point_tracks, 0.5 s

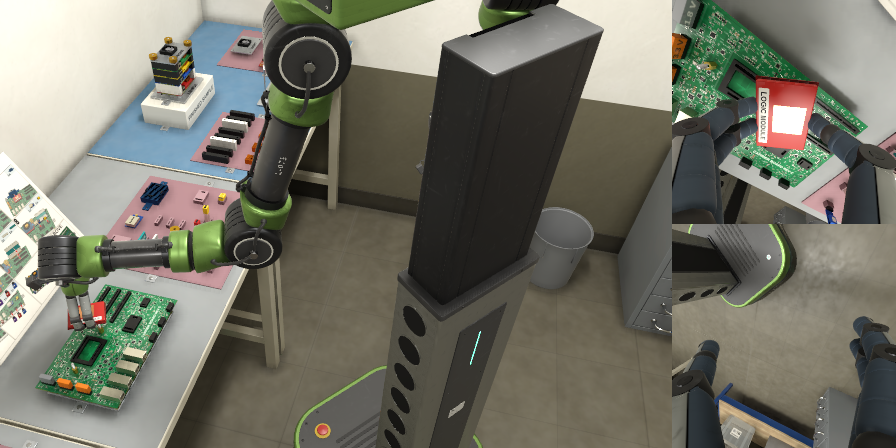R 306 -51 1784, -2 90 44, -11 -44 89, 126, tips 0 -75 146, 12 74 147, -12 74 147. L -523 184 1298, -6 75 66, -30 -64 71, 45, tips 0 31 144, 12 -32 146, -12 -32 146. Base. Camera 2000, 2 -72 -70
0: (445.6, 165.9, 1.732)
1: (448.5, 216.0, 1.719)
2: (435.0, 195.1, 1.849)
3: (0.000, -0.075, 0.146)
4: (0.012, 0.074, 0.147)
5: (-0.012, 0.074, 0.147)
10: (72.1, 270.6, 1.219)
11: (84.4, 299.5, 1.321)
12: (84.8, 322.7, 1.275)
13: (0.000, 0.031, 0.144)
14: (0.012, -0.032, 0.146)
15: (-0.012, -0.032, 0.146)
base: (0.000, 0.000, 0.000)

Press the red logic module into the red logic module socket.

0: (445.5, 165.9, 1.732)
1: (448.4, 216.0, 1.719)
2: (435.0, 195.1, 1.849)
10: (62.7, 294.3, 1.187)
11: (71.5, 329.1, 1.276)
12: (92.1, 335.5, 1.263)
13: (0.000, -0.004, 0.129)
14: (0.012, -0.002, 0.136)
15: (-0.012, -0.001, 0.136)
